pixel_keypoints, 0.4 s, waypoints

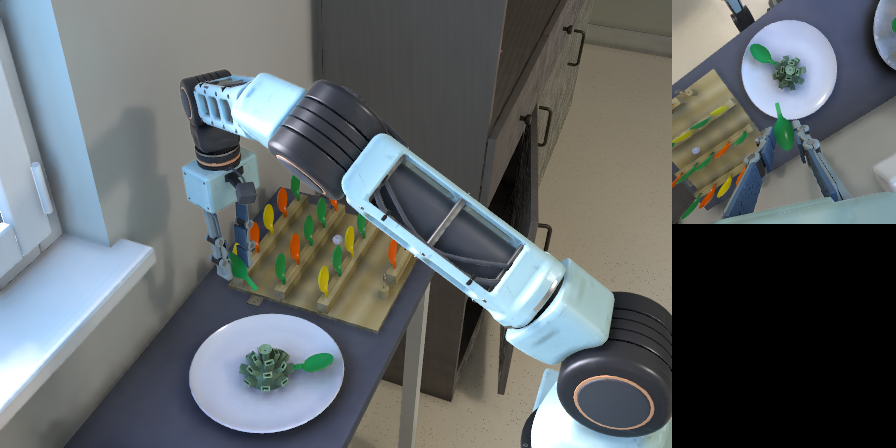R -160 56 1232, 4 82 58, -67 45 -59, 30. Base. Camera 968, 0 -78 -62

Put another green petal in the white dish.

R369532528396614519373636523 B500500500
